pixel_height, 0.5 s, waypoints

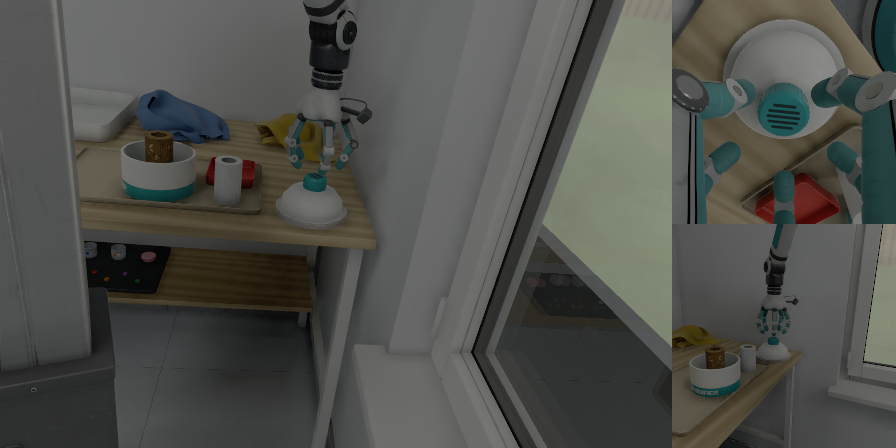R 10 334 955, 1 100 1, -100 1 4, 74, tips 0 -46 147, 42 -14 146, 26 36 146, -26 36 146, -43 -14 146. Base. Camera 454, 7 44 89, 99 -15 0

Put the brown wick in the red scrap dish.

R281134161506469491526t500488500i512496500m508511500r492511500l488496500 B500500500
